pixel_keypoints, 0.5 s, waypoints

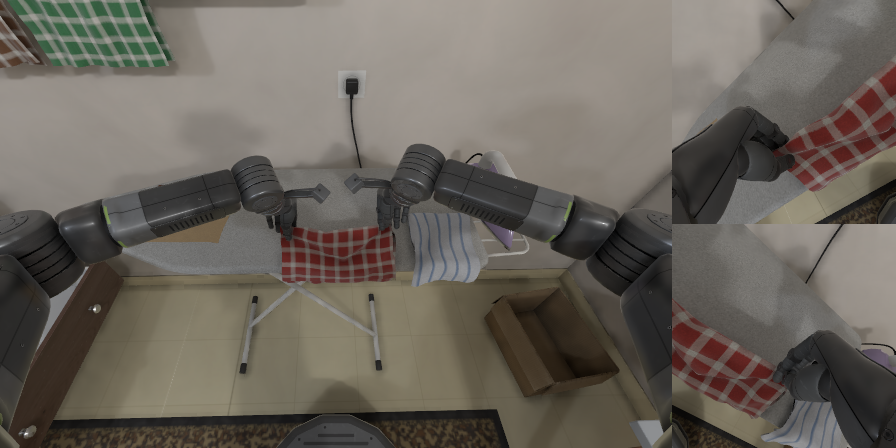R 112 6 679, 1 78 62, -6 -62 78, 0, tips 12 57 119, 21 49 123, 3 61 126, -12 48 119, -28 54 110. L -108 23 684, -1 78 62, -5 62 -78, 0, tips 16 -43 124, 21 -57 126, 4 -57 125, -13 -63 121, -28 -60 109. Base. Head 0 49. Camera 1483, 0 -66 -75

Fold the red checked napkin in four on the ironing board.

R551429535548501527546493527t507523484i498486493m502488494r500500500l500500500 L449441528453512521454504521t500493498i500505498m500502500r500500500l500500500 B500500500 E500500
